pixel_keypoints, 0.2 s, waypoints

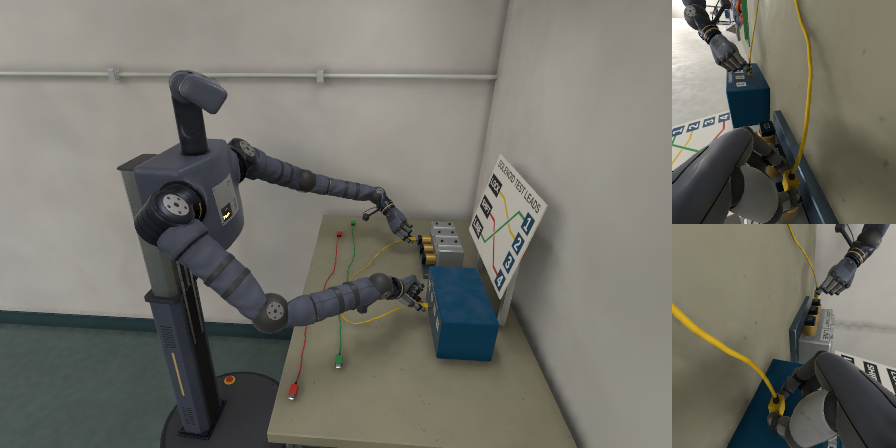R 265 250 1249, 76 60 24, 7 -45 89, 6, tips 17 32 124, 17 61 125, 7 45 63, -10 43 56, -22 41 51. L 300 58 1620, 76 60 24, 10 -47 88, 5, tips 17 -32 124, 17 -61 125, 7 -45 63, -11 -42 56, -22 -41 51. Base. Camera 856, 0 -89 -46

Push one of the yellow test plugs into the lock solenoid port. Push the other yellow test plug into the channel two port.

R559588497587622501586617495t502529488i504471486m500500500r500500500l500500501 L553493501575519497575521504t503470488i504529486r500500500l501500501 B500500500
